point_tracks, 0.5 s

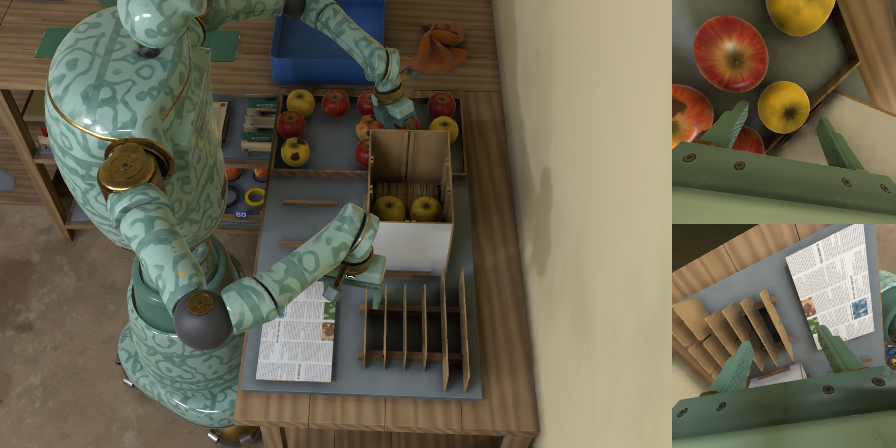R 32 138 1479, 1 61 79, -98 -16 14, 78. L 160 -201 1887, 28 74 61, 51 43 -75, 84. Base. Camera 1454, -2 -62 -79
0: (352.3, 259.7, 1.384)
1: (377.8, 301.1, 1.472)
2: (326.6, 291.8, 1.486)
10: (390.2, 97.0, 1.814)
11: (414.6, 146.8, 1.849)
12: (389.8, 131.6, 1.926)
base: (0.000, 0.000, 0.000)

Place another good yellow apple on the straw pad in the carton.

0: (352.3, 259.7, 1.384)
1: (377.8, 301.0, 1.472)
2: (326.6, 291.7, 1.486)
10: (393.3, 112.7, 1.840)
11: (417.4, 161.5, 1.875)
12: (392.9, 146.0, 1.953)
